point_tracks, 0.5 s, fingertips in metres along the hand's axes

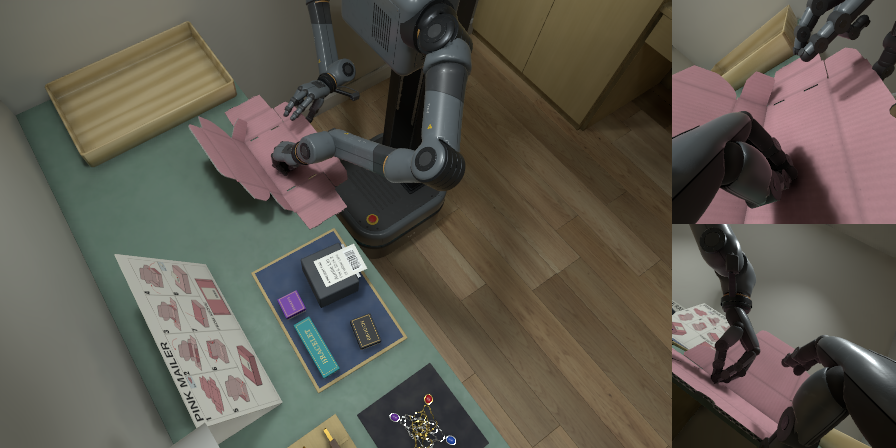R -112 -318 1543, -55 82 17, -34 -4 -94, 96, tips 17 -16 121, 29 105 124, 6 107 125, -13 40 66. L -132 -170 1499, -1 44 90, 86 47 -22, 0, tips 14 -46 120, 24 -49 124, 6 -52 124, -13 -48 119. Base. Camera 2063, -1 -45 -90
0: (319.6, 83.8, 1.523)
1: (305.5, 122.3, 1.597)
2: (289.7, 113.3, 1.489)
3 thumb: (0.017, -0.016, 0.121)
4 index: (0.029, 0.105, 0.124)
5 middle: (0.006, 0.107, 0.125)
6 ring: (-0.013, 0.040, 0.066)
10: (286.8, 141.4, 1.391)
11: (292.8, 166.7, 1.497)
12: (287.2, 163.7, 1.501)
13 thumb: (0.014, -0.046, 0.120)
14 index: (0.024, -0.049, 0.124)
15 middle: (0.006, -0.052, 0.124)
16 ring: (-0.013, -0.048, 0.119)
base: (0.000, 0.000, 0.000)

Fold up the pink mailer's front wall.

0: (309.7, 77.5, 1.467)
1: (295.2, 117.5, 1.540)
2: (278.7, 108.1, 1.434)
3 thumb: (0.018, -0.008, 0.124)
4 index: (0.029, 0.106, 0.124)
6 ring: (-0.013, 0.040, 0.067)
10: (287.8, 144.5, 1.401)
11: (294.4, 169.4, 1.507)
12: (288.7, 166.5, 1.511)
13 thumb: (0.016, -0.040, 0.121)
14 index: (0.024, -0.052, 0.126)
15 middle: (0.006, -0.053, 0.126)
16 ring: (-0.013, -0.052, 0.120)
base: (0.000, 0.000, -0.001)
